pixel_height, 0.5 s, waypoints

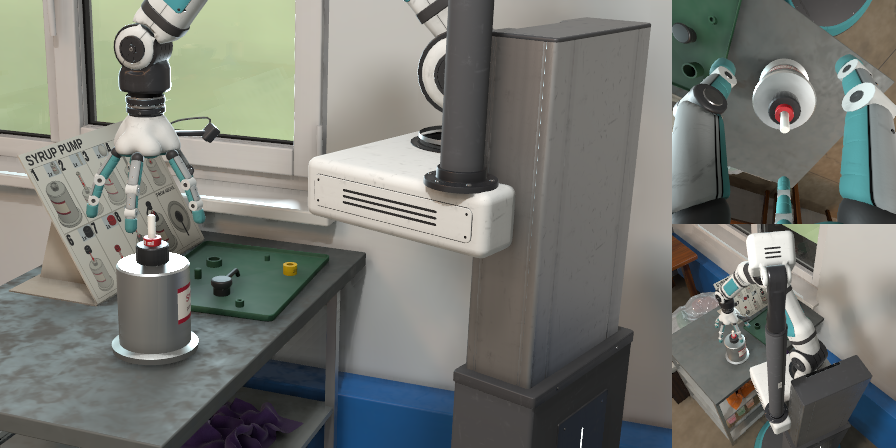R -283 450 1537, 0 100 0, -70 0 -71, 158, tips 0 -89 147, 87 -29 146, 51 71 148, -52 71 148, -87 -28 146. Base. Camera 692, 1 29 96, 100 -2 0

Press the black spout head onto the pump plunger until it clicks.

R156197254500484500489t500511500i491503501m497496499r504495499l509503500 B500500500
